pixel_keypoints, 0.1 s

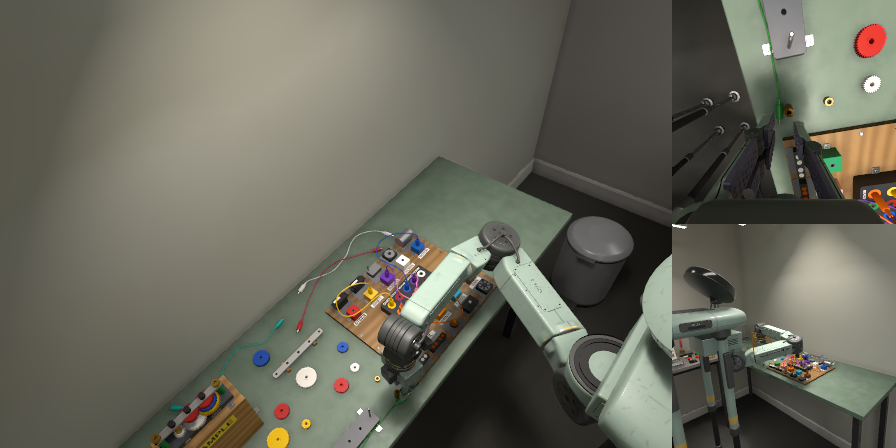R 160 387 1069, 13 66 74, -58 -55 60, 24. Base. Camera 1129, -14 -67 -73

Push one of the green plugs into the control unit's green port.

R564706500571748500559728500 B500500500
